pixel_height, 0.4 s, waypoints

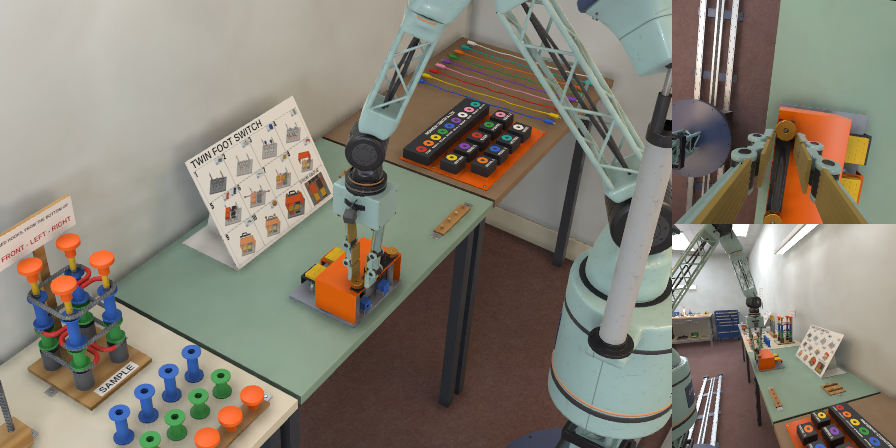R 73 1314 1609, -1 100 -1, -81 0 58, 32. Base. Camera 1443, 1 59 81, 100 -1 0

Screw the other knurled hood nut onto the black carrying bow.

R351280130501500499500 B500500500
